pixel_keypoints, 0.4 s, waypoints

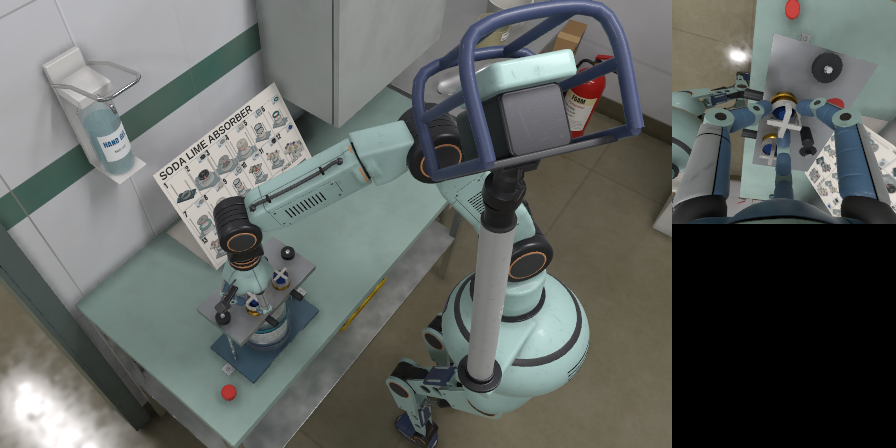R -166 152 1180, 0 60 80, -58 -65 48, 34, tips 0 -24 147, 22 12 147, -23 13 147. Base. Camera 1283, 0 -60 -80

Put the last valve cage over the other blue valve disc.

R412568508424624510413604504t500504499i496497499m504497498 B500500500
